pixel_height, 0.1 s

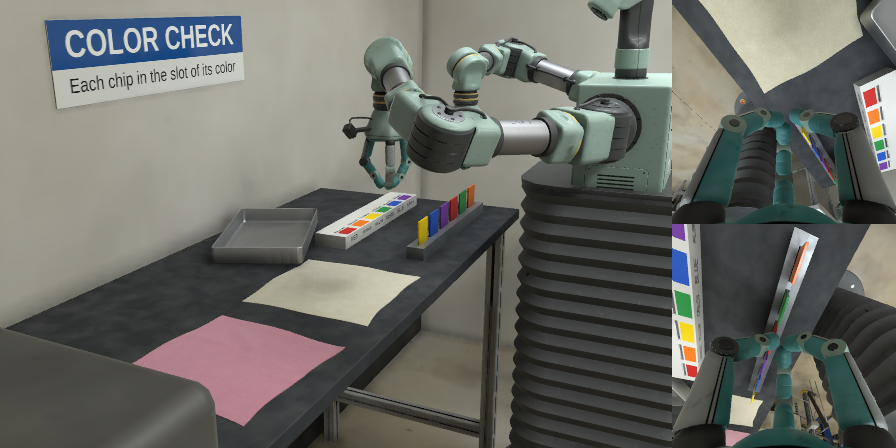R 309 369 1734, 0 100 0, 77 0 -63, 4, tips 0 -14 143, 7 4 141, -7 4 141. L 97 330 1386, 0 100 0, -88 0 48, 6, tips 0 16 143, 7 -4 142, -7 -5 142. Base. Camera 522, -1 28 96, 100 2 0

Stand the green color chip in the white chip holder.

R464174125500482500520t500494503i510507505m490507505 L387183192500500500518t500504504i510494505m490494505 B500500500
